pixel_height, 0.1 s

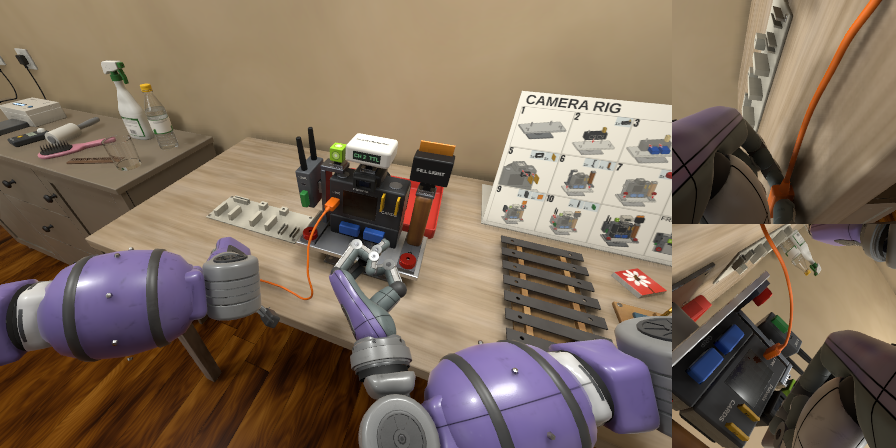R 69 286 291, 51 -27 81, -85 0 53, 0, tips 21 44 80, 17 48 124, 6 44 74, -10 40 66. L -234 437 359, -67 73 16, -15 7 -99, 1, tips 18 -34 106, 18 -56 108, 7 -43 71, -10 -40 63. Base. Head 0 40. Camera 439, 0 64 77, 100 0 0

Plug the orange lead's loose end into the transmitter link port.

R383246153t500500500m500500500r500500500 L216276002t500497498i501505497m500500496r500500498
